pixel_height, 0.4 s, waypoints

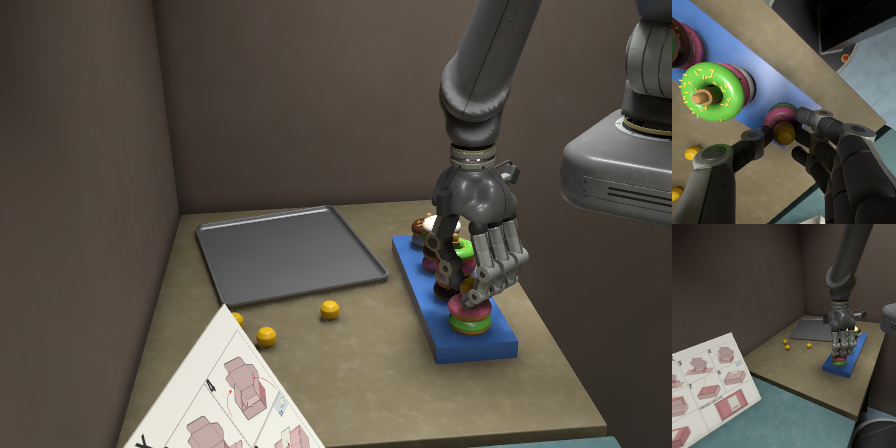R 174 524 968, 2 100 -1, 65 -2 -76, 26, tips 0 -26 176, 30 23 178, 0 24 178, -30 23 179. Camera 629, -1 40 91, 100 3 0

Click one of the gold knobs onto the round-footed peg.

R469281103500500500484t500507498i500496499m500497499r500496499
